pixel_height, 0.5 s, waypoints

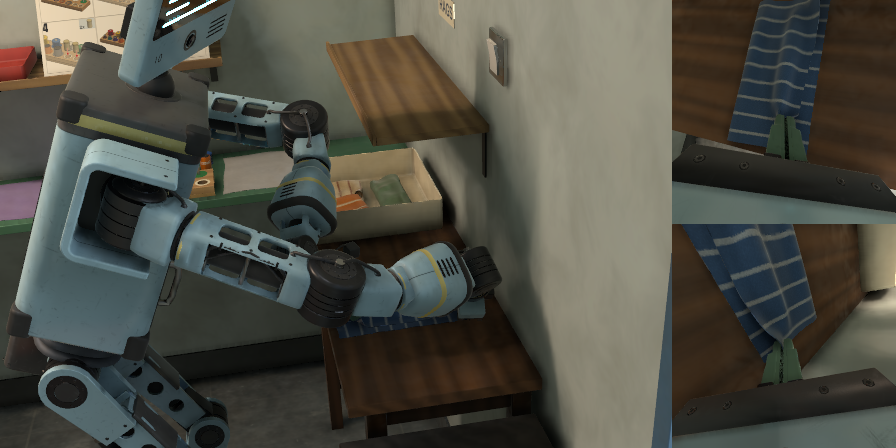R 178 968 1532, -5 73 68, 3 -68 74, 2. L -39 959 1510, 47 82 33, 13 31 -94, 2. Base. Camera 994, -3 45 89, 100 8 0

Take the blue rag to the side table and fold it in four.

R463304027500500500511 L352314033500500500512 B500500500
